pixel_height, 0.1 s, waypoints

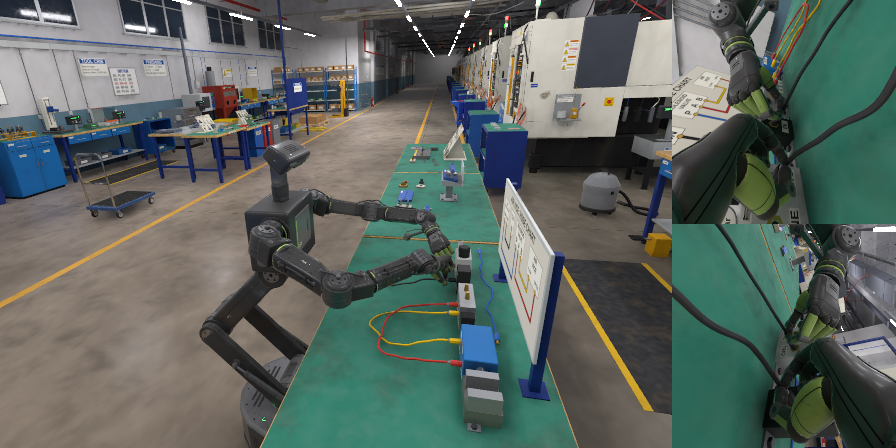R 368 705 1217, 58 81 7, 23 -24 94, 0, tips 20 37 106, 19 52 109, 6 45 63, -10 43 56, -22 42 51. L 394 705 1318, 48 81 -34, 25 25 94, 0, tips 17 -35 107, 19 -53 109, 6 -45 62, -10 -44 55, -22 -42 50. Base. Camera 743, -2 36 93, 100 5 0

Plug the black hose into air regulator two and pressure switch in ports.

R446280037t497496499i499508497m500499507r500498506l501498507 L446266039500500500503t501504498i499490497m500501508r500502507l501502505 B500501500
